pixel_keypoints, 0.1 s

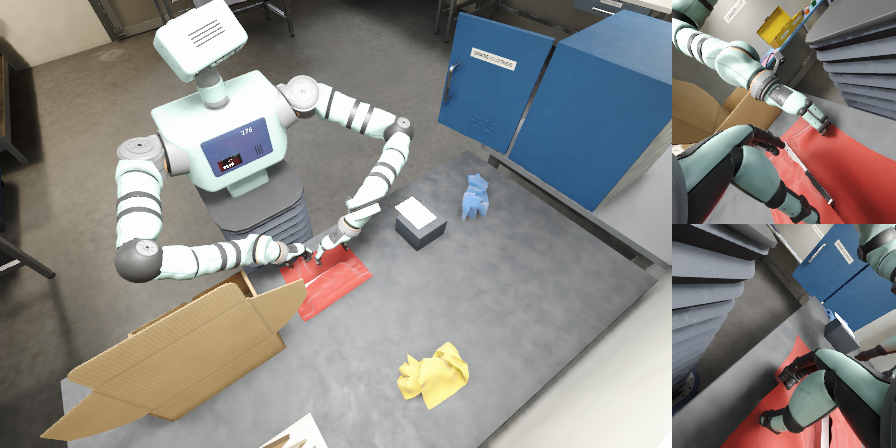R -120 121 1069, 8 61 79, 84 -47 28, 40, tips 12 13 105, 17 66 106, 3 65 105. L -10 90 995, 6 61 79, 89 -40 24, 78, tips 13 6 105, 18 -85 105, 4 -84 105. Base. Camera 925, -7 -60 -79

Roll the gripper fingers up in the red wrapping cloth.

R455524501455561503469549500t500501500i500499500m500500500 L487514513506538513475560511t500500500i500500500m500499500 B500500500
